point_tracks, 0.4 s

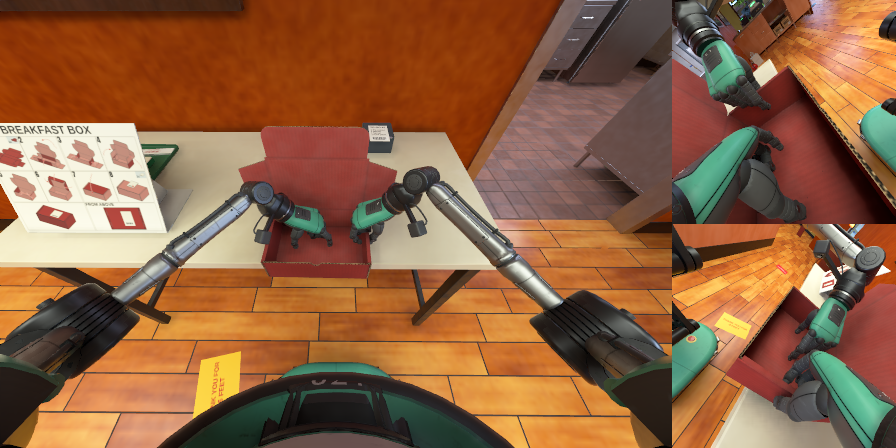R 82 44 598, 9 60 79, -99 1 11, 1, tips 15 39 125, 16 66 124, 6 46 60, -10 43 56, -22 42 51. L -66 57 633, 0 61 79, -100 6 -5, 55, tips 14 1 125, 16 -95 125, 6 -44 74, -10 -41 66, -21 -39 60. Base. Head 0 48. Camera 1349, 0 -62 -79
0: (366.6, 210.3, 0.503)
1: (369.8, 239.5, 0.597)
2: (361.8, 239.5, 0.599)
3: (0.015, 0.039, 0.125)
4: (0.016, 0.066, 0.124)
5: (0.006, 0.046, 0.060)
6: (-0.010, 0.043, 0.056)
7: (-0.022, 0.042, 0.051)
10: (307.5, 216.2, 0.538)
11: (298.3, 244.1, 0.631)
12: (324.9, 242.4, 0.635)
13: (0.014, 0.001, 0.125)
14: (0.016, -0.095, 0.125)
15: (0.006, -0.044, 0.074)
16: (-0.010, -0.041, 0.066)
17: (-0.021, -0.039, 0.060)
base: (0.000, 0.000, 0.000)
head: (0.001, 0.836)

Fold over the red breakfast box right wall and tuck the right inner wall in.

0: (371.3, 213.5, 0.512)
1: (371.6, 242.4, 0.607)
2: (360.2, 241.9, 0.608)
3: (0.015, 0.026, 0.124)
4: (0.015, 0.069, 0.125)
5: (0.006, 0.044, 0.069)
6: (-0.010, 0.041, 0.065)
7: (-0.021, 0.039, 0.058)
10: (305.7, 220.5, 0.550)
11: (298.5, 248.0, 0.642)
12: (323.4, 246.0, 0.644)
13: (0.020, -0.003, 0.126)
14: (0.017, -0.095, 0.125)
15: (0.006, -0.043, 0.074)
16: (-0.010, -0.040, 0.066)
17: (-0.021, -0.039, 0.059)
